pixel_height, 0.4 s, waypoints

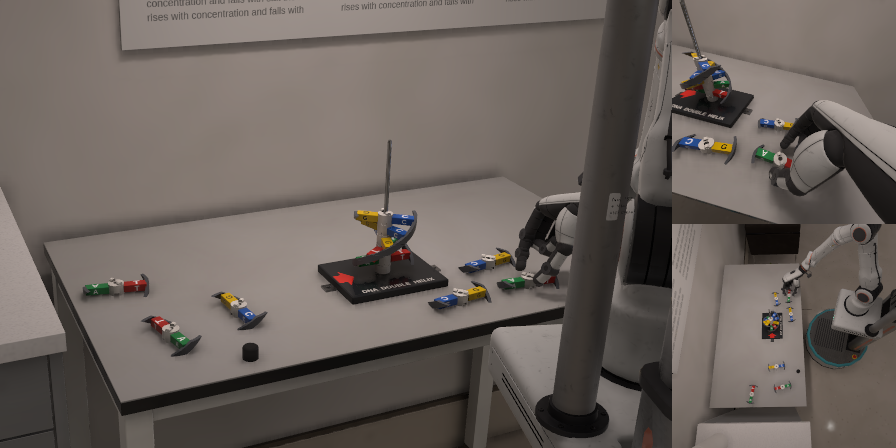R 388 757 1632, -40 91 -13, -35 -2 94, 23, tips 21 35 176, 22 98 178, 9 62 105, -14 57 94, -30 56 84. Camera 794, 1 38 92, 100 -3 0

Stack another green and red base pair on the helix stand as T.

R530275021500500500477t500510500i500487500m500500500r500500500l500500499
